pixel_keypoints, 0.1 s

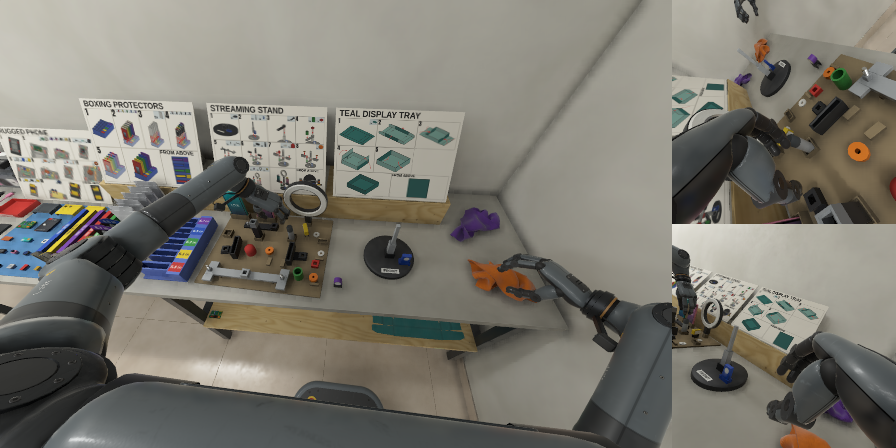R 441 139 570, -46 24 86, -19 -97 17, 36, tips 17 20 124, 26 73 125, 6 73 125, -15 73 121. L -220 -21 788, -2 48 88, -99 -14 5, 46, tips 17 -16 123, 26 -78 125, 6 -78 125, -13 -40 66. Head 6 50. Camera 709, 0 -64 -77

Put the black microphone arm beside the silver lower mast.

R735577500675599499666562501t500500500i500500500m500500500r500500500 L425460546427485542441489543t500500500i500500500m500500500r500499499
